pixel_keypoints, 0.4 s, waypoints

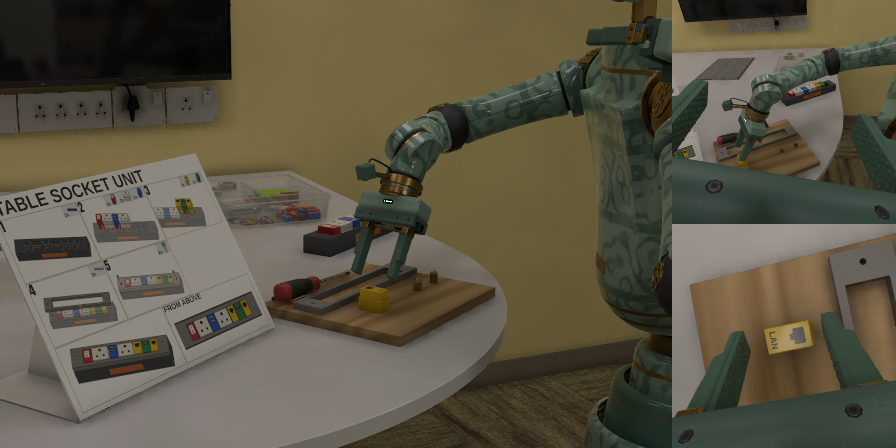R 63 72 1679, -30 93 -22, -82 -13 56, 56. L 384 -229 1394, -53 -13 84, 82 18 54, 110. Base. Camera 545, 0 -97 -23

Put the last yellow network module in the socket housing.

R560488504558597504519585504 L858238500 B500500500
